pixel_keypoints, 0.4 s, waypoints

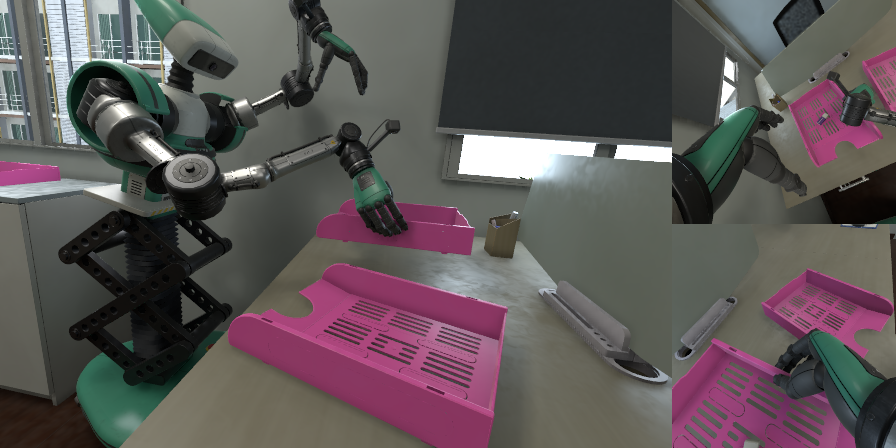R 137 2 691, 55 76 33, -7 44 -89, 3, tips 16 35 124, 21 53 125, 5 54 125, -13 53 122, -27 50 109. L 7 -350 838, -7 97 24, -98 -11 15, 96, tips 15 12 123, 21 -106 124, 4 -106 125, -13 -107 122, -28 -104 102. Camera 287, 7 -97 -24

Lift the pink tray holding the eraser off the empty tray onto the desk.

R542450662565503652567509663t505540478i498480489m500491496r501494497l500500500 L505219500480294500524298500
